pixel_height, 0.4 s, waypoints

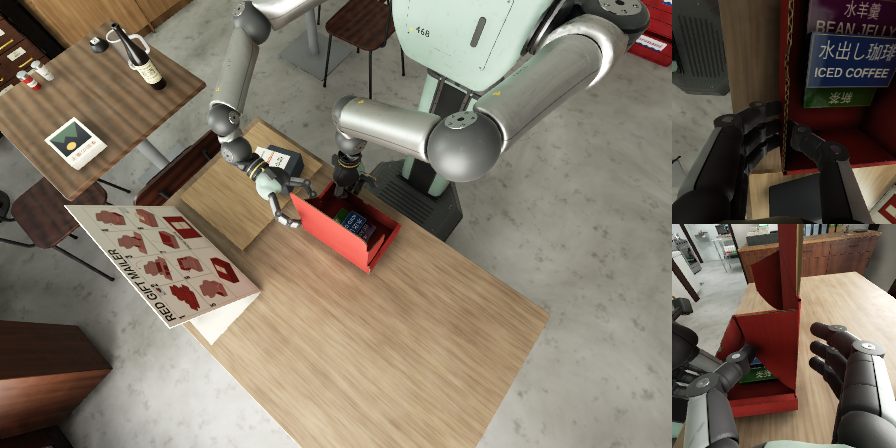R -126 737 327, 73 34 -59, -64 2 -77, 62, tips 0 -42 145, 23 38 147, 0 38 147, -23 38 146. L -20 834 428, -8 99 -10, -62 -13 -77, 0, tips 0 6 143, 23 -10 146, 0 -9 145, -23 -8 146. Base. Camera 894, -6 93 36, 100 6 0

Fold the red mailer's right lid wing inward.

R303222161500500500498t500502500i500500500m500500500r500500500 L345191059500500500500t500477485i500517492m500513494r500514493 B500500500
